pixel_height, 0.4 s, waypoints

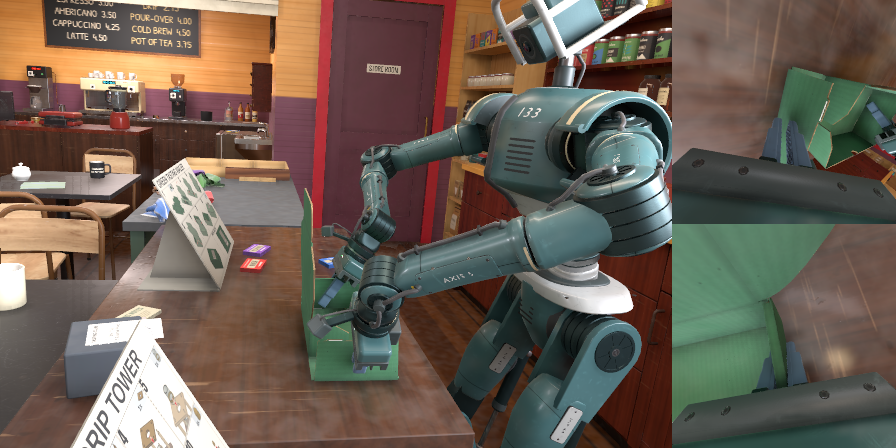R -3 438 1077, -54 84 -6, -12 -1 99, 9. L 63 415 760, -7 85 52, -10 -52 85, 8. Base. Camera 462, 1 24 97, 100 -6 0

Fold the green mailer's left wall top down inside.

R322302014502500502499 L357378015467500495501 B500500500
